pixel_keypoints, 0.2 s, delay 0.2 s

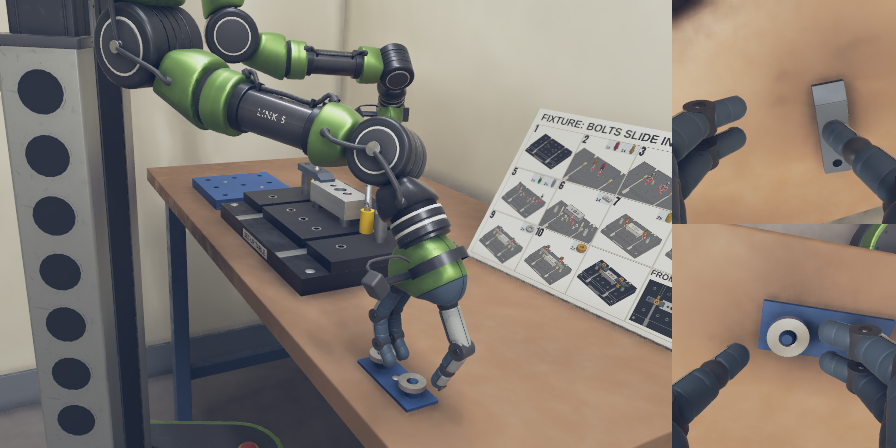R 91 156 677, -5 94 33, -67 -28 69, 46, tips 0 -32 145, 12 31 147, -12 31 147. L 117 -140 1408, -5 95 32, 8 -32 95, 50, tips 0 34 145, 12 -33 146, -12 -33 146. Base. Camera 413, 5 -94 -33

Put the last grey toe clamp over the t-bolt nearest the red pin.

R590559500601724502559687498t500500500i500500500m500500500 L568354544559420544569433543t500500500i500500500m500501500 B500500500
